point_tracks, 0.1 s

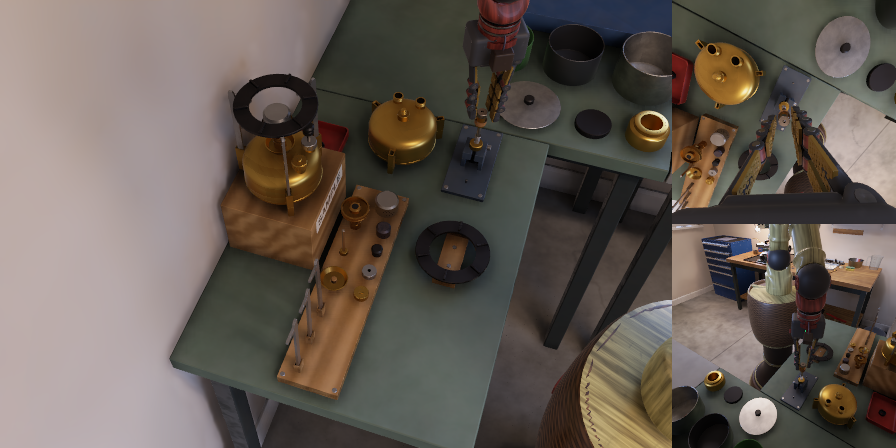R 255 -204 1366, 2 57 82, 99 -14 7, 24. Camera 1162, -2 -57 -82
0: (491.9, 53.8, 1.268)
1: (469.8, 107.2, 1.365)
2: (494.5, 103.9, 1.368)

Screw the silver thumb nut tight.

0: (491.9, 53.8, 1.268)
1: (476.5, 106.2, 1.365)
2: (487.8, 104.7, 1.367)
